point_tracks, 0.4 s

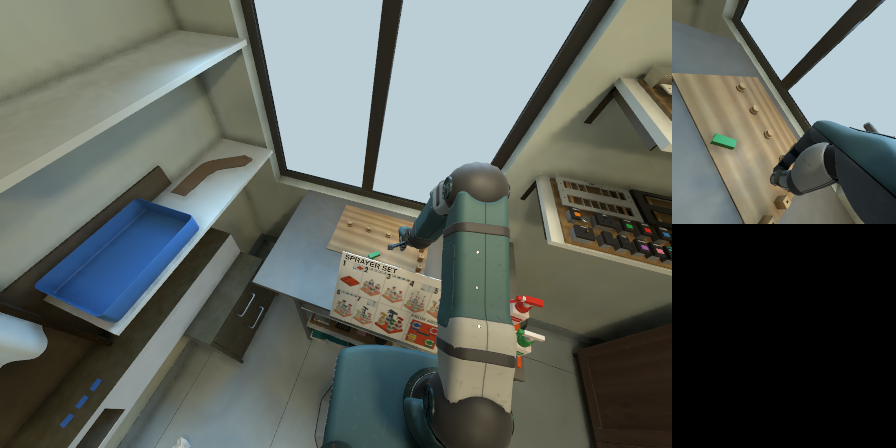R 266 94 1006, 7 67 74, 5 -75 66, 0, tips 15 42 124, 17 53 126, 6 43 69. Base. Camera 1028, 0 -61 -79
0: (405.2, 226.8, 0.917)
1: (401.4, 248.3, 0.999)
2: (400.8, 244.3, 1.013)
3: (0.015, 0.042, 0.124)
4: (0.017, 0.053, 0.126)
5: (0.006, 0.043, 0.069)
base: (0.000, 0.000, 0.000)

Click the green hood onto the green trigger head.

0: (384.5, 228.5, 0.994)
1: (381.2, 248.8, 1.075)
2: (380.7, 245.2, 1.088)
3: (0.016, 0.047, 0.123)
4: (0.017, 0.049, 0.125)
5: (0.007, 0.043, 0.069)
